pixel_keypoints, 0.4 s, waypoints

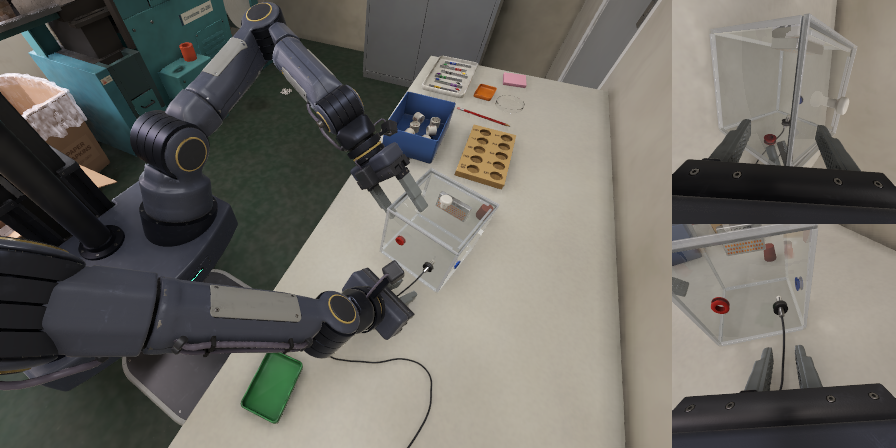R 128 126 592, 63 -4 78, 63 61 -48, 26. L 136 -31 612, 57 80 17, 45 -13 -88, 78. Camera 596, -1 -61 -79

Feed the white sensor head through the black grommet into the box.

R521627539552593526568620525 L535402504584472511554483501
